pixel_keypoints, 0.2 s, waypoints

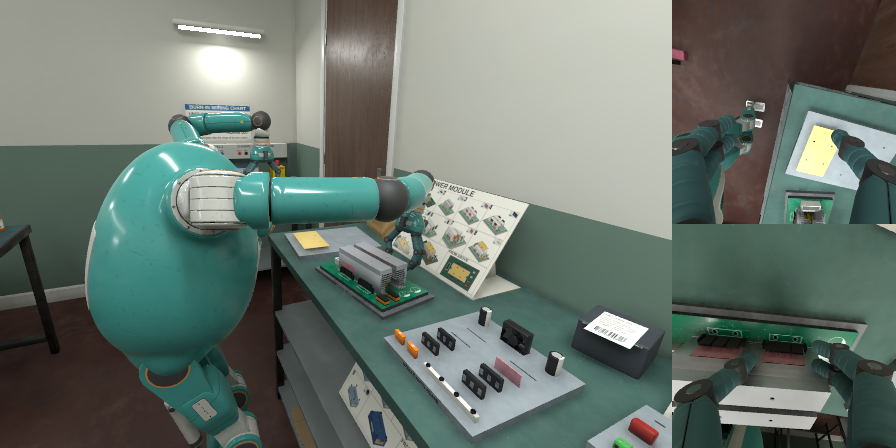R 188 107 987, -23 96 16, 68 28 -68, 60, tips 0 -39 146, 12 38 146, -12 39 147. L -281 -151 1286, -3 95 31, 83 -14 54, 105, tips 0 62 145, 12 -61 147, -12 -61 147. Base. Camera 482, 2 -95 -31

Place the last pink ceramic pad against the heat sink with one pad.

R573492498551542501574558495t500499500i500501500m500500500 L426393500441438497412442502t500500500i500500500m500500500 B500500500
